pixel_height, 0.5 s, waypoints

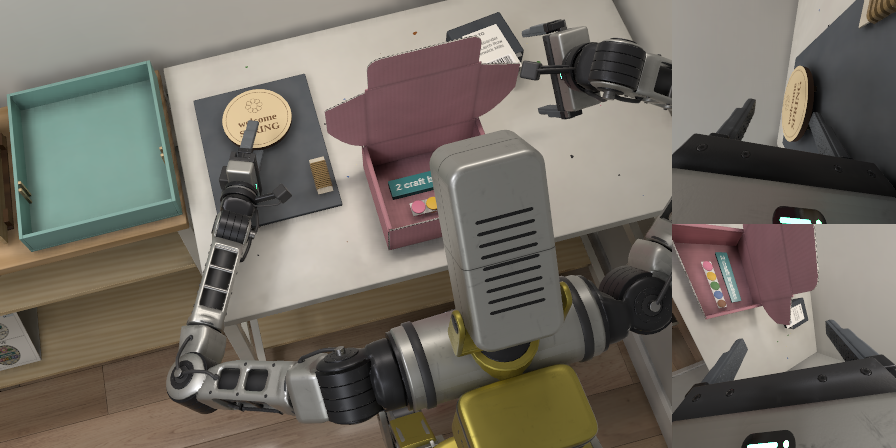R 244 1078 773, -30 78 55, -22 -62 76, 110. L -247 1387 855, 14 16 98, -2 99 -15, 76. Base. Camera 1446, -6 90 44, 100 6 0

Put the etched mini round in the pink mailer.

R539070369500500500500 L255136059495500501473 B500500500
